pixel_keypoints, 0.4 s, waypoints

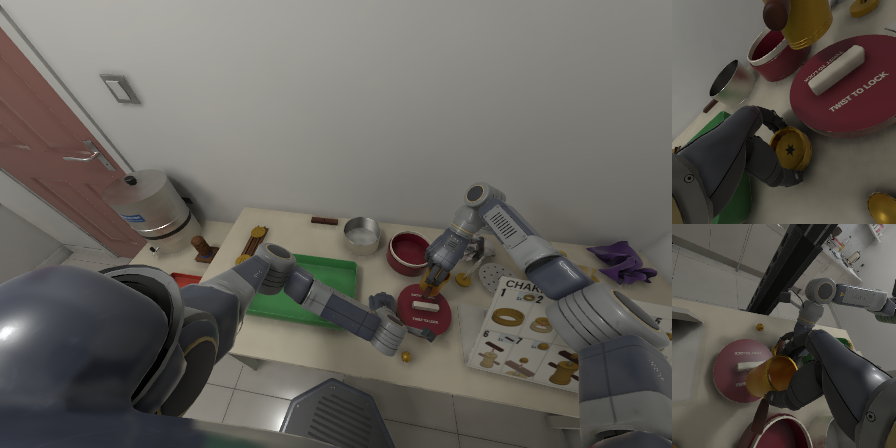R 295 143 643, 0 66 75, -70 54 -47, 54, tips 16 9 125, 23 78 125, 6 78 125, -10 43 56, -22 42 50. L 153 298 727, 1 66 75, -19 74 -64, 67, tips 16 -4 125, 23 -86 126, 6 -86 125, -11 -43 56, -22 -42 51. Base. Head 20 49. Camera 760, 0 -66 -75

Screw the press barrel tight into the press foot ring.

R617537498606563493596582504t502542489i498478495m500480494r500499500l501500500 L552614501545653507547619495t500501500i500499500m500499500r500501500l501500500
